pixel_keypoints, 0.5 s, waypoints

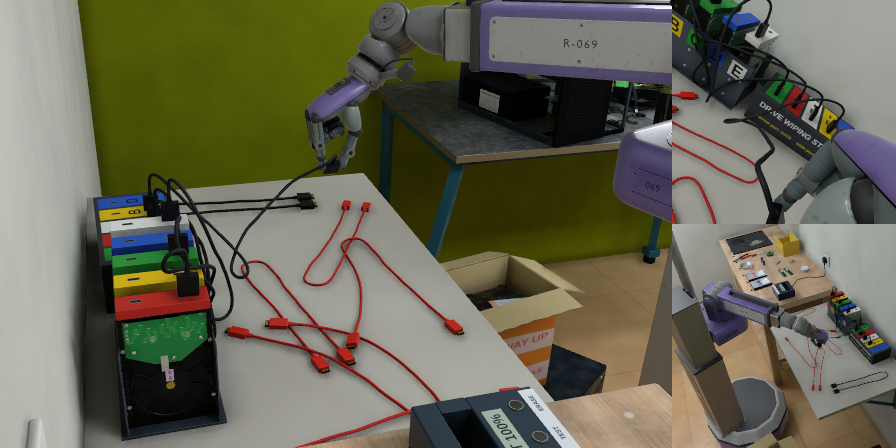R -6 -100 1236, 1 93 36, -96 12 -26, 2, tips 14 32 122, 16 64 123, 7 33 70, -8 29 64, -17 31 57. Base. Camera 604, 2 -90 -43

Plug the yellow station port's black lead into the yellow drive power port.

R483289434499411395487412396t505532484i505468487m500500500r500500498l501500501 B500500500
